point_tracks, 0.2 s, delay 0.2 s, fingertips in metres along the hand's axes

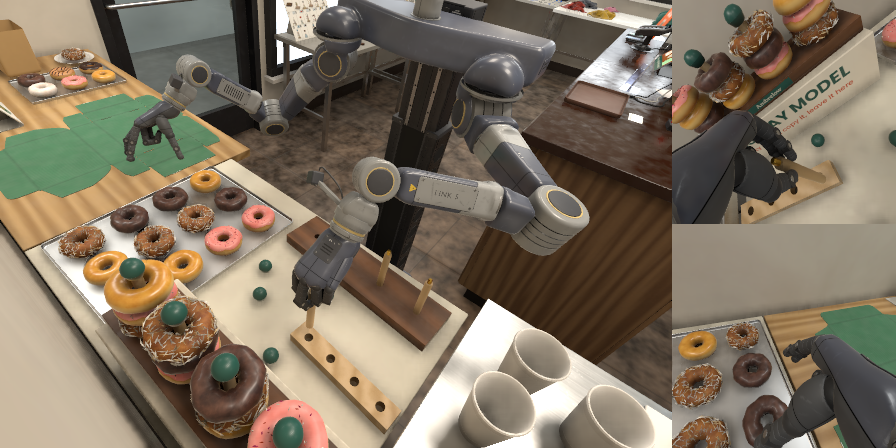R -464 -175 910, 2 97 24, -98 7 -21, 96, tips 15 -12 123, 23 106 124, 6 106 125, -10 40 66, -21 39 59. L -43 126 636, -10 73 68, 64 -47 60, 10, tips 15 -33 124, 24 -57 126, 6 -60 125, -10 -40 64, -22 -39 58. Base. Camera 689, 9 -72 -68
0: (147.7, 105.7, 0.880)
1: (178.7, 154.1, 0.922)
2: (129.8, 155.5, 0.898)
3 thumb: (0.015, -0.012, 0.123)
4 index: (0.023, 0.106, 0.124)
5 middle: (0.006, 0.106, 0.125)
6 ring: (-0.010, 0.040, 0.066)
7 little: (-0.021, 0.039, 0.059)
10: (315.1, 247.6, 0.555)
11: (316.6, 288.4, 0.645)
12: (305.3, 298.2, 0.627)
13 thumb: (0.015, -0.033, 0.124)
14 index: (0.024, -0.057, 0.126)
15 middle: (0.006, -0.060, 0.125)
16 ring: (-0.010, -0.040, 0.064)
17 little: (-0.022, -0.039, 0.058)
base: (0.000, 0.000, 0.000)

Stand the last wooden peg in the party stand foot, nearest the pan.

0: (147.7, 105.7, 0.880)
1: (178.7, 154.1, 0.922)
2: (129.8, 155.4, 0.898)
5 middle: (0.005, 0.106, 0.125)
10: (318.8, 200.6, 0.601)
11: (318.2, 246.1, 0.688)
12: (311.1, 251.4, 0.676)
13 thumb: (0.015, -0.036, 0.124)
14 index: (0.024, -0.055, 0.125)
15 middle: (0.006, -0.058, 0.124)
17 little: (-0.021, -0.039, 0.057)
